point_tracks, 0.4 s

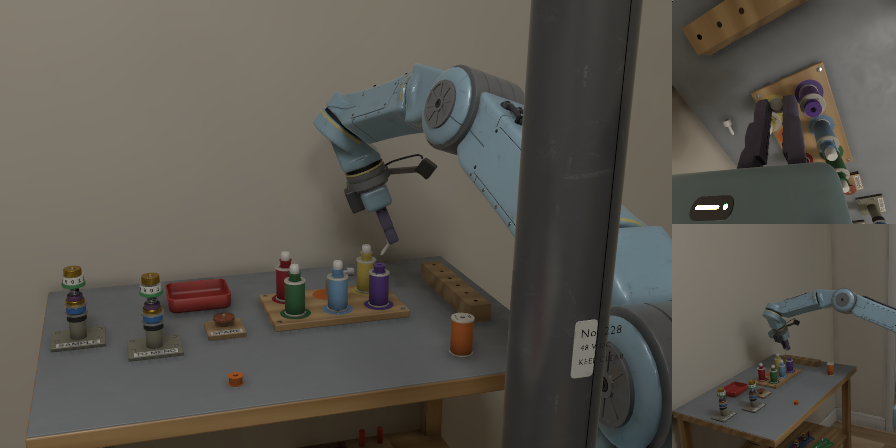R 88 17 1284, 38 88 28, 6 28 -96, 13. Base. Camera 1297, 0 -96 -28
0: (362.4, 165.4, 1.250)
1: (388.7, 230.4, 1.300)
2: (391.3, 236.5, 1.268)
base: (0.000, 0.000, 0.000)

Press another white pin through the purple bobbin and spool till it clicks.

0: (340.9, 178.4, 1.206)
1: (381.7, 230.1, 1.271)
2: (387.7, 233.5, 1.253)
